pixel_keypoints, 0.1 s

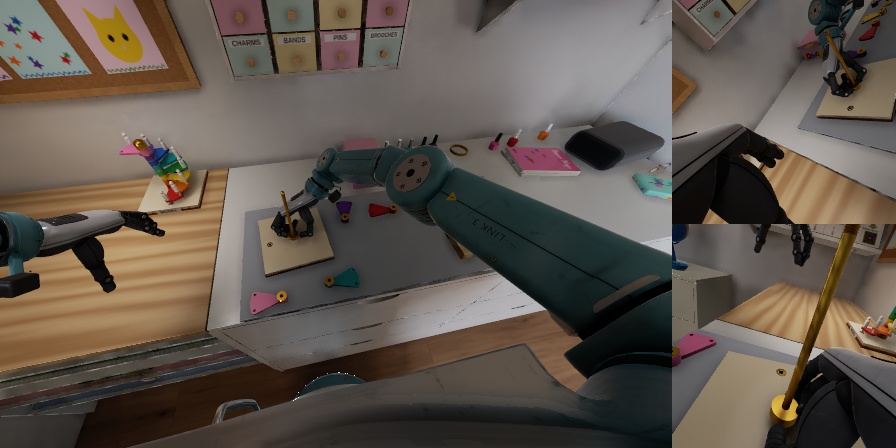R -114 39 624, -3 91 42, -100 -1 -4, 16, tips 17 25 106, 17 69 108, 7 44 73. L -372 59 420, 0 62 79, -22 77 -60, 96, tips 15 12 123, 21 -106 124, 4 -106 125. Base. Head -12 52. Camera 538, 0 -62 -79

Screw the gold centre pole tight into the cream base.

R456458502462521501452521502t501503500i500501500m500500502 L241483500 B500500500 E500500
